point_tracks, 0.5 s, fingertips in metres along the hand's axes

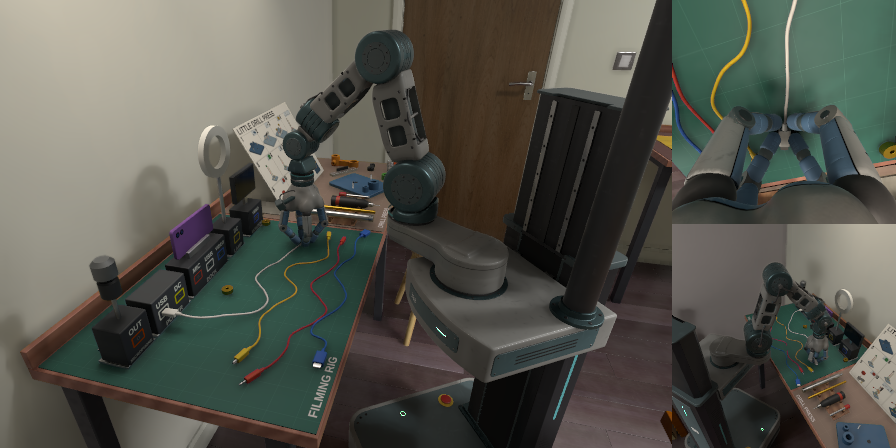R -87 38 1112, -1 90 44, -26 -43 86, 20, tips 0 -17 156, 19 0 156, 0 22 157, -20 0 156. Base. Camera 1361, 0 -89 -46
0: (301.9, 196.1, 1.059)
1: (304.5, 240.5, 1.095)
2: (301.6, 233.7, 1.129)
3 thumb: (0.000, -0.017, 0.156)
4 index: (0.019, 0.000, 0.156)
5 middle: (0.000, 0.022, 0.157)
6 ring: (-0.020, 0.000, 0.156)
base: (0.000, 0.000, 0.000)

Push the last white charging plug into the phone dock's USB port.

0: (302.2, 192.6, 1.053)
1: (304.1, 235.9, 1.096)
2: (302.5, 232.1, 1.116)
3 thumb: (0.000, -0.016, 0.156)
4 index: (0.017, 0.000, 0.155)
5 middle: (0.000, 0.015, 0.155)
6 ring: (-0.015, 0.000, 0.155)
